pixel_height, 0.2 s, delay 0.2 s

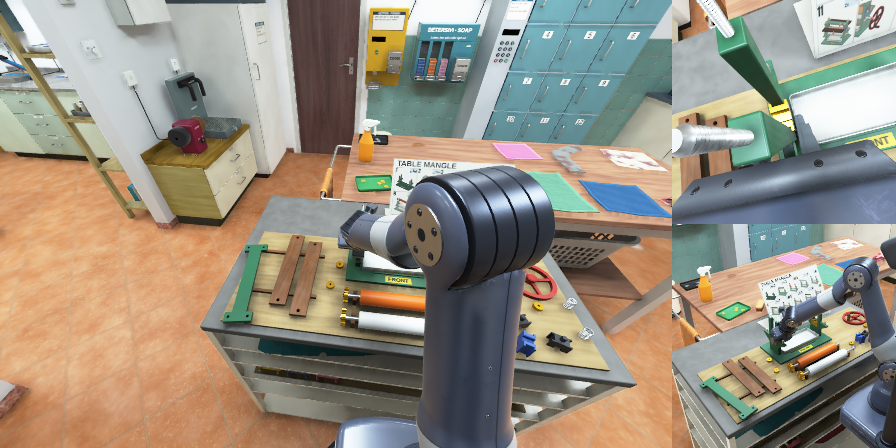R 71 565 542, 8 82 56, 99 0 -14, 33. Base. Camera 662, 0 66 75, 100 0 0

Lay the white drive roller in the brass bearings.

R359244125 B500500500
